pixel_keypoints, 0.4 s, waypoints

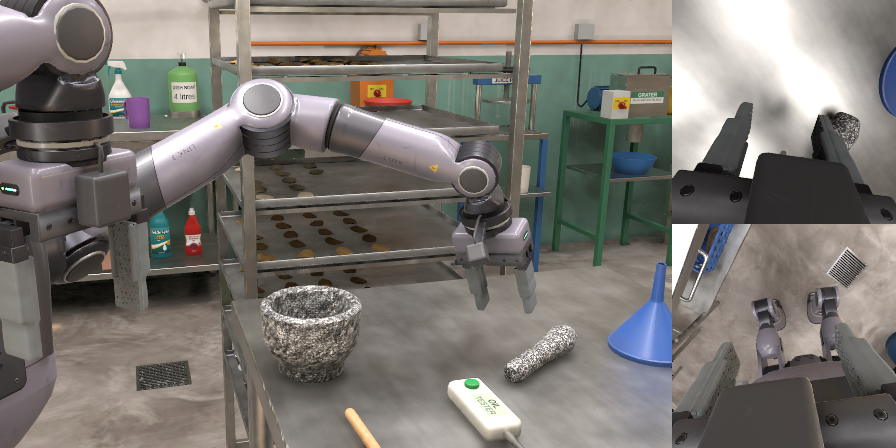R -194 69 557, 0 96 26, -49 23 -84, 94. L 241 108 1041, 28 86 42, 83 0 -55, 59. Camera 436, 0 -96 -26

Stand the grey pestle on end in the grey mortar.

R231403500 L667511434714633425659623438
